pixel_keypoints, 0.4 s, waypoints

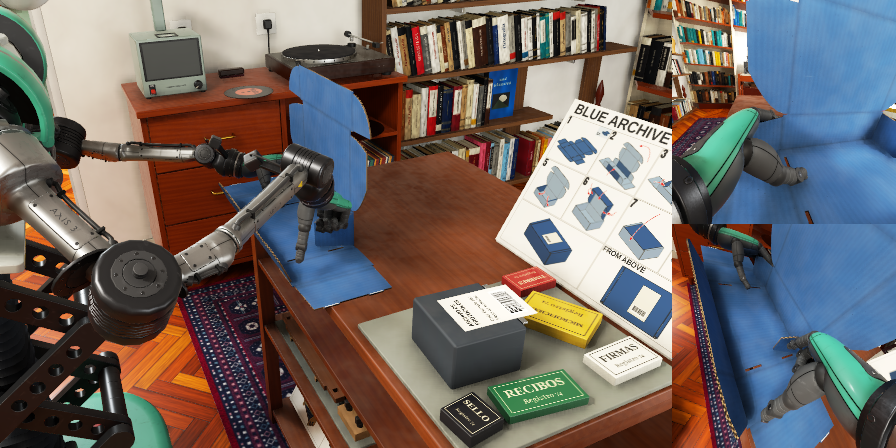R -40 31 1069, -11 86 50, 37 -43 82, 73, tips 15 -12 123, 16 107 123, 6 44 74, -10 40 66, -21 39 60. L -93 -70 1325, 61 77 -19, -79 57 -22, 73, tips 24 -6 125, 22 -95 125, 4 -92 125, -12 -88 121, -28 -90 109. Base. Camera 1298, -2 -89 -46

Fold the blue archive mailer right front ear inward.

R484455459459557473491526461t500500500i500499501m500500500r500500500l500500500 L427399501441476501475439502t491505500i499502501m500500500r500500500l500500500 B500500500
